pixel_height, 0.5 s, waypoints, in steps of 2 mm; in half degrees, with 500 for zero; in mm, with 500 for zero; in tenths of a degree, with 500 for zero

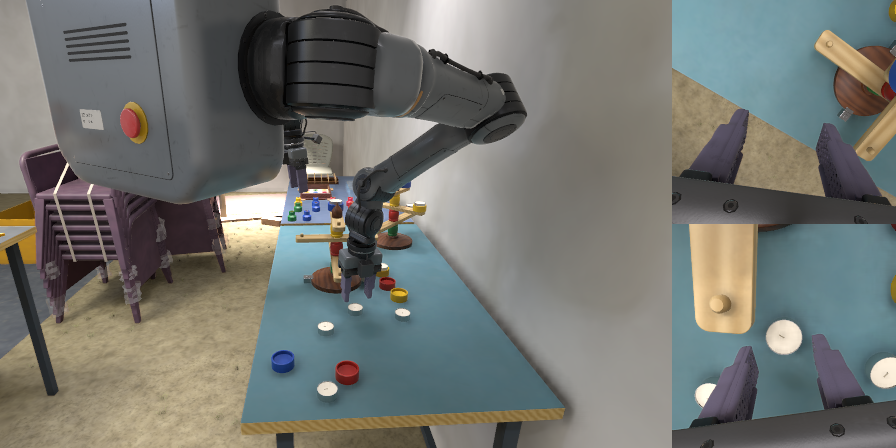R 57 477 856, -5 99 13, 95 0 32, 50. L -113 281 1181, 11 99 5, 44 0 -90, 62. Base. Camera 1336, 0 33 95, 100 -1 0

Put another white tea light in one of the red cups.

R354304411500500500484 L298185527500500500500 B500500500
